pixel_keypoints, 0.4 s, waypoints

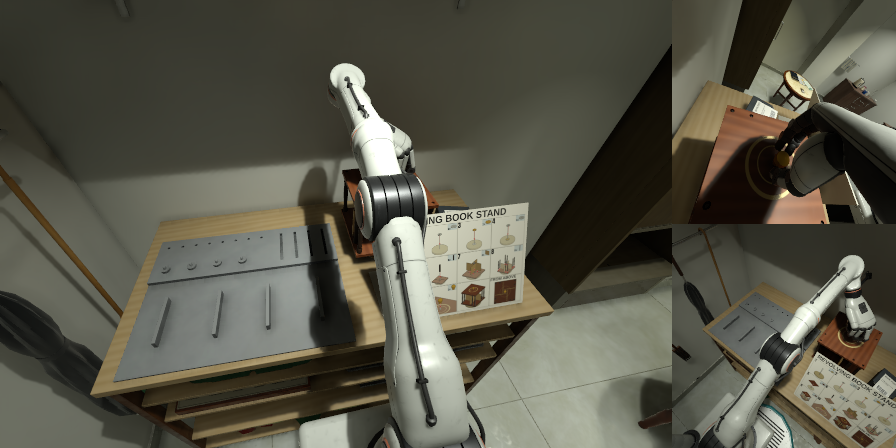R 160 -148 878, 1 74 68, 97 15 -18, 32, tips 21 39 177, 34 93 178, 9 93 178, -14 57 92, -30 55 84. Base. Camera 1568, 0 -74 -67

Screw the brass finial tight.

R554372498543427493557427502t500501500i500500500m500500500r500500501l501500500 B500500500
